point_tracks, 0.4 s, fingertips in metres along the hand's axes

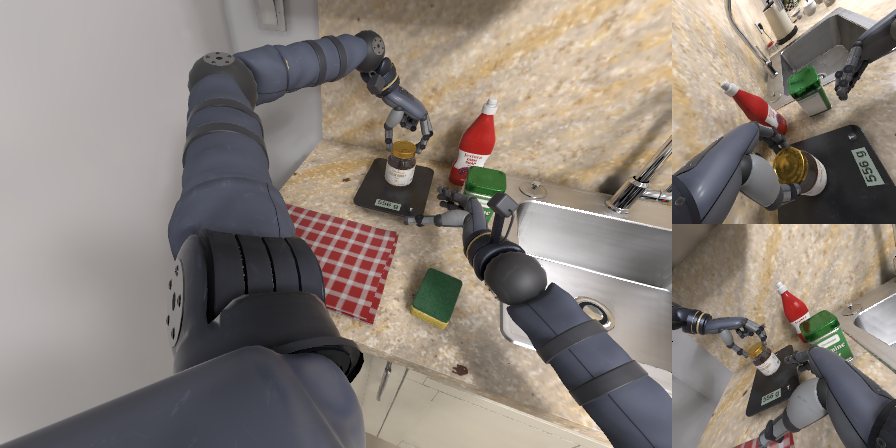R 180 -35 591, -68 -23 70, 70 -50 51, 96, tips 15 -12 123, 21 106 124, 4 106 125, -13 107 122, -28 104 102. L 162 -186 716, -1 71 70, -100 -5 5, 50, tips 14 -15 124, 24 -81 125, 7 -80 125, -10 -41 58, -21 -40 52. Camera 491, 0 -71 -70
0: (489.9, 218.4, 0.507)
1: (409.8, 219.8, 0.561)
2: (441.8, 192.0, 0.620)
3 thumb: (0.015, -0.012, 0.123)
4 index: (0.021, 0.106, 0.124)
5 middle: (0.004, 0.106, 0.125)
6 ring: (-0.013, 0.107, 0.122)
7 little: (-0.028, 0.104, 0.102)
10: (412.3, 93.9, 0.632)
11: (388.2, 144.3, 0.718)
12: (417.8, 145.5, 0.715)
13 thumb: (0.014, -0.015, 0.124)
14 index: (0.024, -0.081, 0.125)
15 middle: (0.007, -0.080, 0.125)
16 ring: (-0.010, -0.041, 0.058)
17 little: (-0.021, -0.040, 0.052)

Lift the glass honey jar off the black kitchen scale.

0: (489.9, 218.4, 0.506)
1: (409.8, 219.9, 0.561)
2: (441.8, 192.0, 0.620)
10: (412.9, 90.1, 0.627)
11: (391.7, 141.4, 0.713)
12: (415.1, 142.3, 0.710)
13 thumb: (0.021, -0.068, 0.102)
14 index: (0.021, -0.050, 0.117)
15 middle: (0.006, -0.052, 0.115)
16 ring: (-0.010, -0.042, 0.056)
17 little: (-0.022, -0.042, 0.051)
